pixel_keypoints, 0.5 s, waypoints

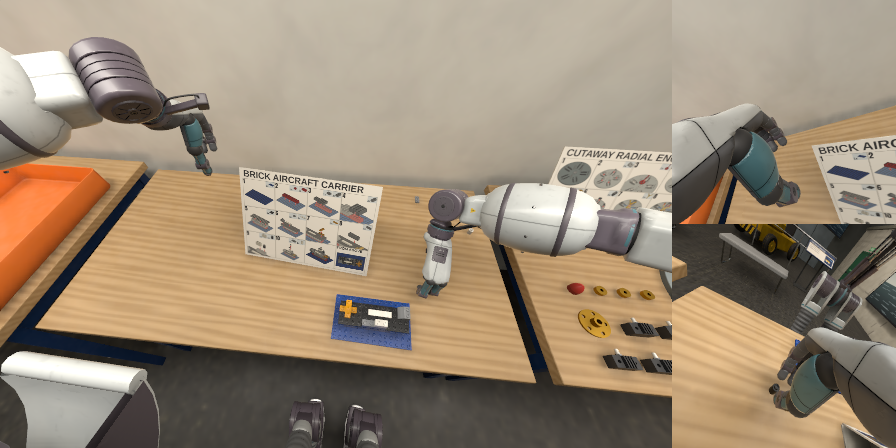R 274 176 716, 1 58 81, -30 78 -55, 20, tips 21 38 153, 30 78 154, 6 79 155. L -321 -170 593, 0 58 81, 24 79 -56, 69, tips 21 -13 153, 30 -103 155, 6 -102 154. Base. Camera 734, 0 -58 -81

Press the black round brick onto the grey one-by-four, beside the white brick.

R603567526590585519589598527t500505500i500495500m500494500 L346328500370414504373382497t500500500m500500500 B500500500
